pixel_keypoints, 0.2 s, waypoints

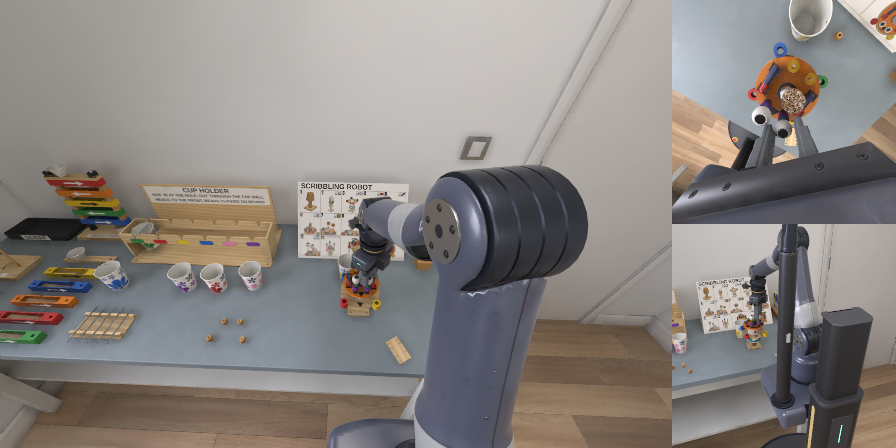R 90 148 699, 0 76 65, 67 -48 57, 29. Base. Camera 1528, 0 -76 -65

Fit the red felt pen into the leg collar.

R537524477 B500500500
